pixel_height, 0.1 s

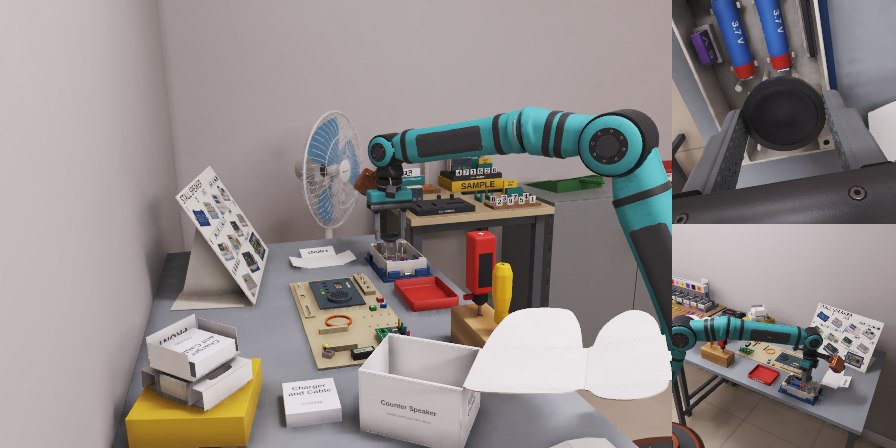R 126 425 1469, 0 100 -1, -98 0 -20, 55. Camera 515, -1 26 97, 100 4 0

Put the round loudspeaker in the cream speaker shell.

R391231089501500500490
